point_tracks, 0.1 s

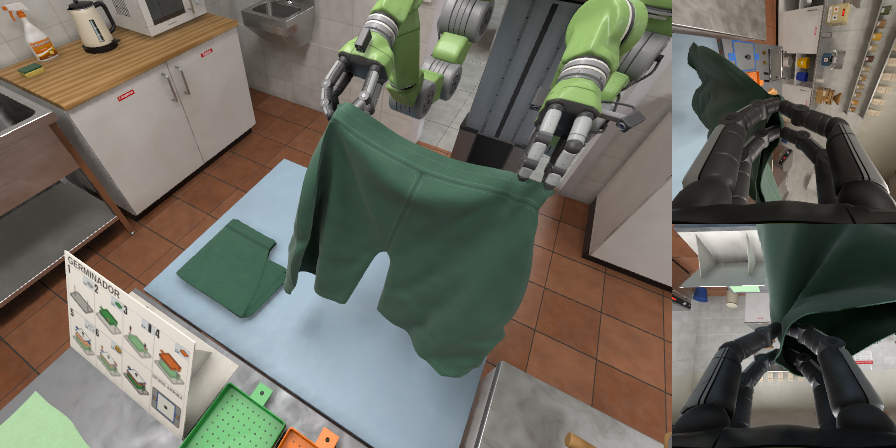R 6 -184 587, -42 91 -1, 86 40 -32, 0, tips 18 -9 148, 18 6 148, -18 5 148, -18 -9 148. L 287 -64 482, -44 90 -7, -26 -20 -94, 0, tips 17 1 142, 18 -9 147, -18 -9 147, -18 3 142. Base. Camera 1764, 1 -64 -77
0: (367.8, 55.0, 0.588)
1: (333.8, 115.5, 0.590)
2: (343.7, 118.9, 0.584)
3: (0.018, -0.009, 0.148)
4: (0.018, 0.006, 0.148)
5: (-0.018, 0.005, 0.148)
6: (-0.018, -0.009, 0.148)
10: (568.9, 105.1, 0.490)
11: (538.4, 176.0, 0.472)
12: (534.1, 180.6, 0.491)
13: (0.017, 0.001, 0.142)
14: (0.018, -0.009, 0.147)
15: (-0.018, -0.009, 0.147)
16: (-0.018, 0.003, 0.142)
base: (0.000, 0.000, 0.000)

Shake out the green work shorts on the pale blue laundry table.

0: (367.5, 55.2, 0.588)
1: (333.4, 115.6, 0.590)
2: (343.3, 119.0, 0.584)
3: (0.018, 0.025, 0.126)
4: (0.018, -0.038, 0.114)
5: (-0.018, -0.038, 0.114)
6: (-0.018, 0.035, 0.115)
10: (568.6, 105.5, 0.490)
11: (538.1, 176.4, 0.472)
12: (533.9, 181.0, 0.491)
13: (0.019, -0.018, 0.130)
14: (0.018, 0.031, 0.118)
15: (-0.018, 0.031, 0.118)
16: (-0.018, -0.028, 0.121)
